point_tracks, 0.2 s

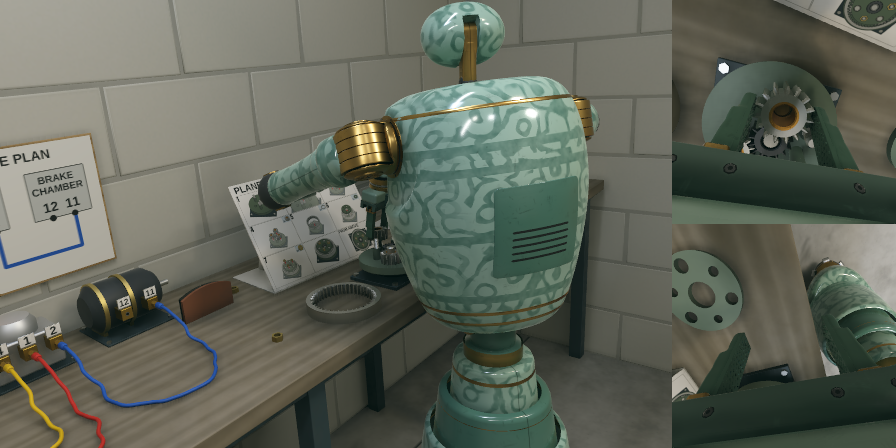R 387 -63 1550, 9 96 28, 70 14 -70, 72. L 110 15 1495, -6 91 41, 63 -28 72, 54. Base. Camera 557, -9 -96 -28
0: (474.2, 157.3, 1.517)
1: (460.8, 198.4, 1.582)
2: (489.8, 202.1, 1.518)
10: (380.5, 186.6, 1.446)
11: (384.2, 224.8, 1.522)
12: (368.1, 232.8, 1.469)
base: (0.000, 0.000, 0.000)

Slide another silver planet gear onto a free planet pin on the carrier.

0: (474.1, 157.3, 1.517)
1: (460.7, 198.4, 1.582)
2: (489.7, 202.1, 1.518)
10: (380.7, 189.8, 1.448)
11: (383.3, 228.3, 1.520)
12: (369.5, 235.3, 1.474)
